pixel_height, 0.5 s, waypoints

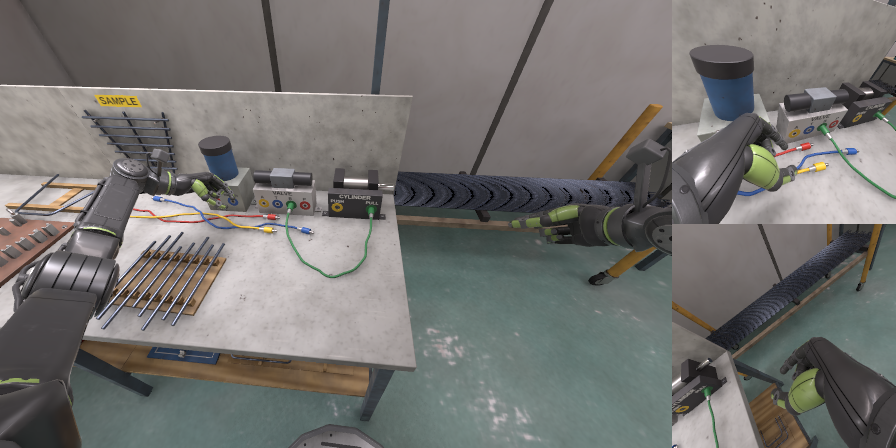R 381 347 374, -65 60 46, 73 34 59, 14, tips 15 26 124, 15 67 126, 7 43 74, -10 40 66, -21 39 59. L -315 439 564, 68 73 -11, -16 -1 -99, 15, tips 15 -26 124, 15 -67 126, 6 -43 74, -10 -40 66, -21 -39 60. Base. Camera 553, 0 69 73, 100 0 0

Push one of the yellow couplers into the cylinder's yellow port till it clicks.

R519221206500500500499t500499500i500500500m500500500r500500500l501500499 L253219046502504514501t500500500i500500500m500500500r500500499l500500500 B500500500
